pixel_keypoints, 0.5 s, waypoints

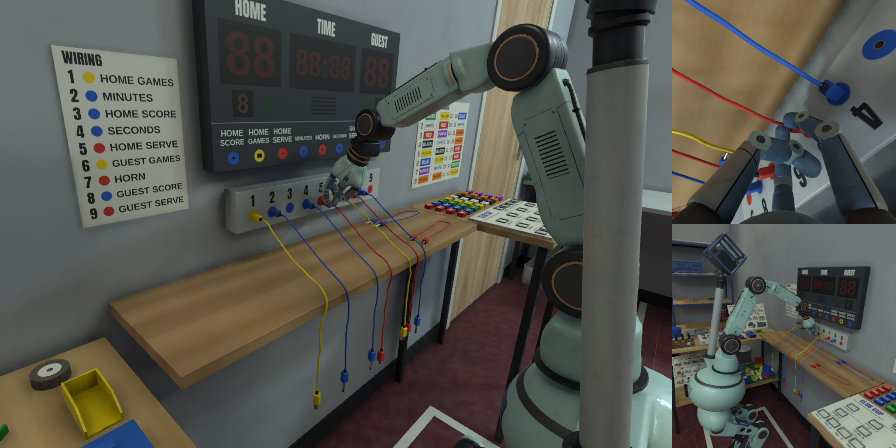R -8 -57 1040, -40 71 58, -62 -68 39, 15, tips 0 28 101, 8 3 147, -9 3 147. Base. Camera 1262, 5 -95 -32

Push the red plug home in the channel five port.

R515417501499472502493463499t500499499i483497491m517497491 B500500500
